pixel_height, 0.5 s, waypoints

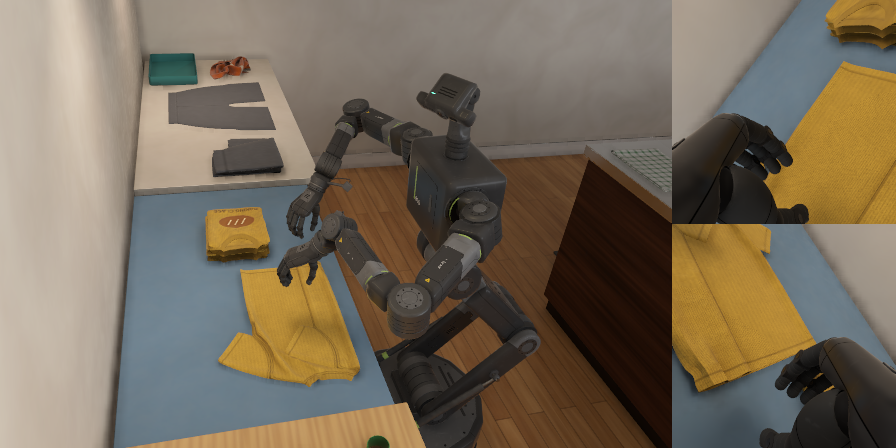R -33 1053 1553, 0 100 0, -67 0 -74, 39, tips 15 20 125, 21 74 126, 4 74 125, -12 74 122, -27 76 109. L -42 1012 1255, 1 100 0, 98 -1 -18, 39, tips 15 -20 125, 21 -73 125, 4 -74 125, -12 -74 122, -28 -76 110. Base. Camera 1153, 3 55 84, 100 -6 0

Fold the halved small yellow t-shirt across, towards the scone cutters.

R312241093500429500499t500500500m499501500l500500500 L258235176501550501500t500500500i500500501m500500500r500500500l499501500 B500500500
